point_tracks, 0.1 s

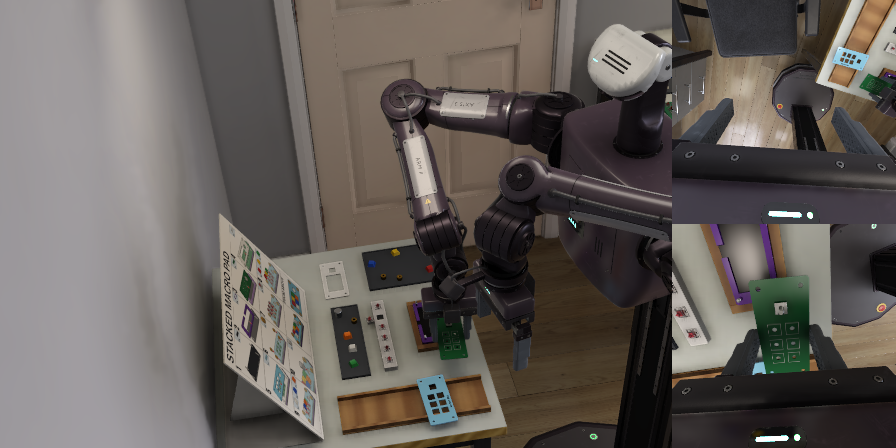R 239 229 1965, 10 76 64, 99 -10 -4, 55. L 255 171 1449, 9 76 65, -33 -59 74, 110. Base. Camera 1532, -9 -76 -65
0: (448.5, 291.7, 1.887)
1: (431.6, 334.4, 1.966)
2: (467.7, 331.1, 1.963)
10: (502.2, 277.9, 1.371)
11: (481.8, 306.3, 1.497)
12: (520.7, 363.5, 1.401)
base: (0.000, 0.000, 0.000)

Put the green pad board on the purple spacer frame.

0: (435.1, 274.9, 1.929)
1: (421.2, 317.5, 2.007)
2: (452.2, 313.5, 2.007)
10: (502.4, 278.0, 1.371)
11: (481.9, 306.5, 1.497)
12: (520.8, 363.7, 1.401)
